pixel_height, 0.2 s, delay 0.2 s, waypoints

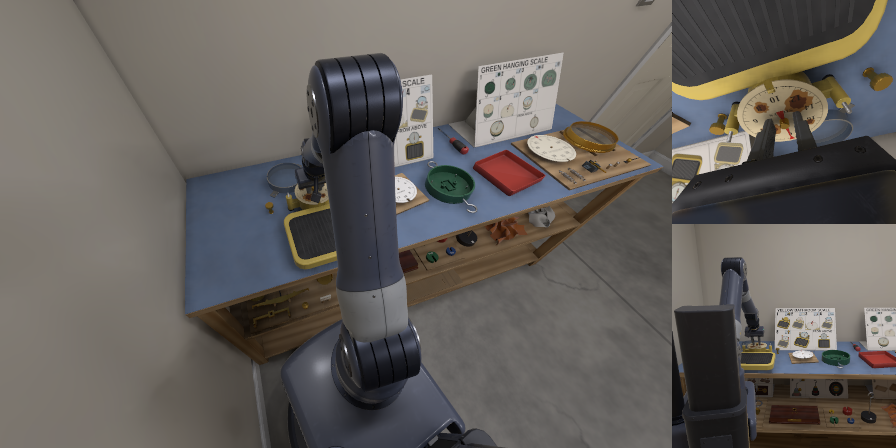R -71 595 610, -12 92 38, -94 2 -33, 28. Base. Camera 675, 0 79 61, 100 0 0

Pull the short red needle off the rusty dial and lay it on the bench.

R313187078499499500472 B499500500
